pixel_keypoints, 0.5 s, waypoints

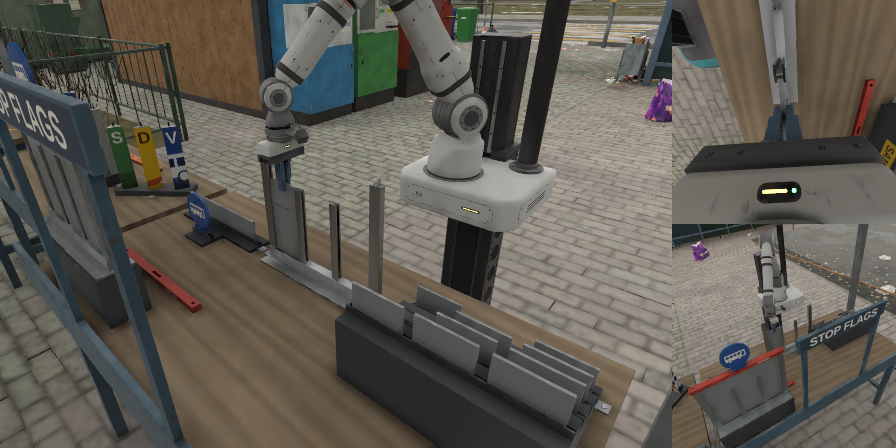R -130 -98 1087, 3 88 47, -68 36 -64, 5. Base. Camera 1415, -3 -88 -48

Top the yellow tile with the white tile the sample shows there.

R444373501455438507441446494 B500500500
